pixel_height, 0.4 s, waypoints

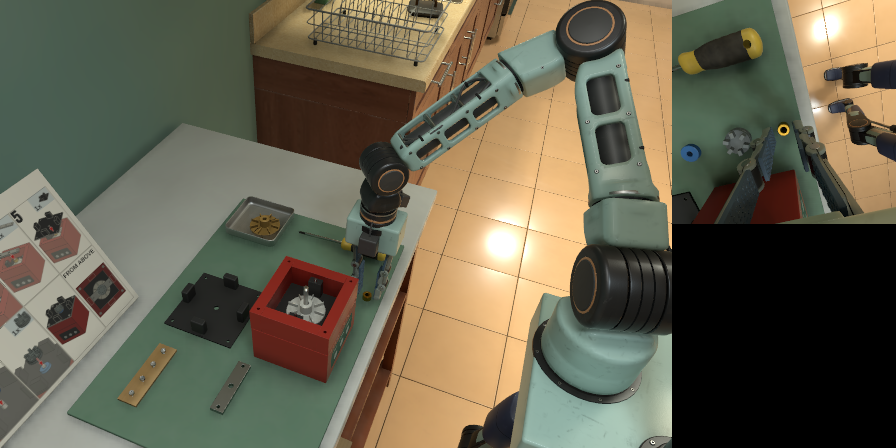R 101 808 724, 0 100 0, 93 0 -36, 28. Base. Camera 855, 3 67 74, 100 -5 0

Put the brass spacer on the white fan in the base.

R367290031500501500500 B501500500
